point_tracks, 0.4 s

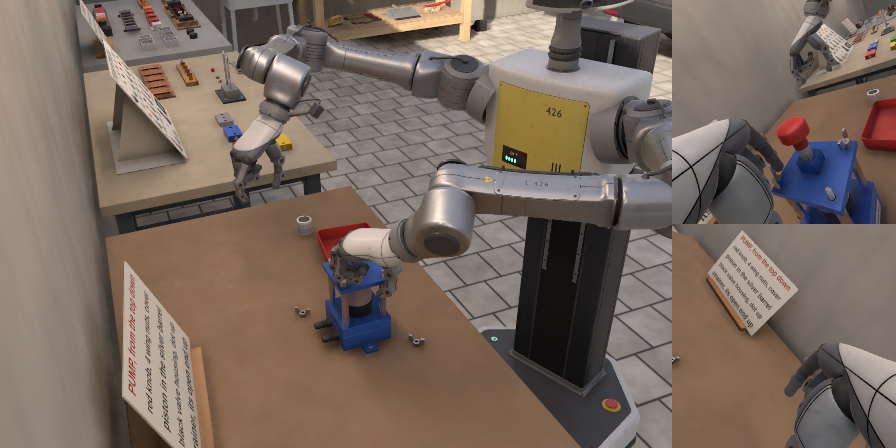R -152 -66 1342, 5 86 51, -75 37 -55, 42, tips 12 11 130, 16 91 131, 7 47 80, -11 44 71. L 41 97 1103, -11 72 68, 89 38 -25, 42, tips 13 -11 130, 16 -93 132, 7 -47 80, -11 -43 71. Camera 785, -5 -86 -51
0: (253.4, 135.5, 1.281)
1: (272.2, 185.3, 1.359)
2: (247.6, 195.7, 1.325)
3: (0.012, 0.011, 0.130)
4: (0.016, 0.091, 0.131)
5: (0.007, 0.047, 0.080)
6: (-0.011, 0.044, 0.071)
10: (370.0, 229.9, 1.021)
11: (376.3, 288.9, 1.095)
12: (342.6, 273.9, 1.111)
13: (0.013, -0.011, 0.130)
14: (0.016, -0.093, 0.132)
15: (0.007, -0.047, 0.080)
16: (-0.011, -0.043, 0.071)

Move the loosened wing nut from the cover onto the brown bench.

0: (253.5, 135.4, 1.281)
1: (272.3, 185.2, 1.359)
2: (247.8, 195.6, 1.325)
3: (0.013, 0.011, 0.130)
4: (0.016, 0.091, 0.132)
6: (-0.011, 0.043, 0.070)
10: (367.1, 233.7, 1.010)
11: (373.4, 293.0, 1.084)
12: (339.6, 277.8, 1.100)
13: (0.012, -0.011, 0.130)
14: (0.017, -0.091, 0.131)
15: (0.007, -0.047, 0.079)
16: (-0.011, -0.044, 0.071)
